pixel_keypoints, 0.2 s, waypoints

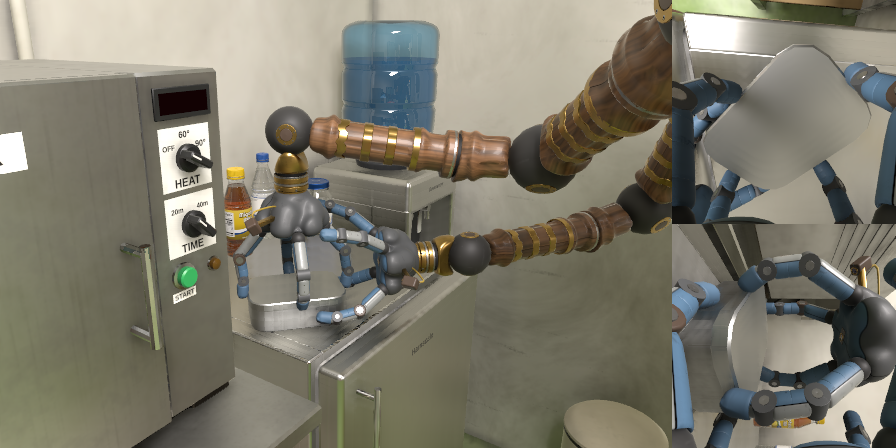R -29 76 1058, -99 7 -10, -11 -89 44, 195, tips 0 -97 179, 127 0 168, 0 127 168, -92 3 178. L -77 111 1057, 0 95 32, -97 8 -23, 169, tips 0 93 178, 70 -2 178, 0 -96 179, -69 -2 178. Camera 1352, 0 -95 -32

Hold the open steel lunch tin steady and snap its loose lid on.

R547553500489644500478483500t500505501i500500500m500500500r506496501 L457493499411593501504579498t500469500i462502491m500542501r538501491
